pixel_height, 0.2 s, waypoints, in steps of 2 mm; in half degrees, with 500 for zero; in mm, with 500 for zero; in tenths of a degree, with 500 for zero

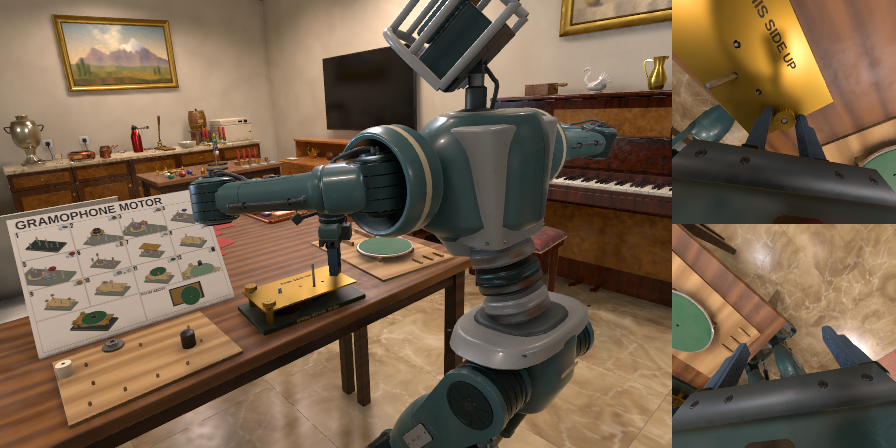R 391 298 1227, 0 100 -1, 100 0 7, 101. L -27 403 990, 0 100 0, 18 0 98, 34. Base. Camera 1272, -2 28 96, 100 6 0

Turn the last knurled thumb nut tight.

R475194487 L334267435500446500500 B500500500
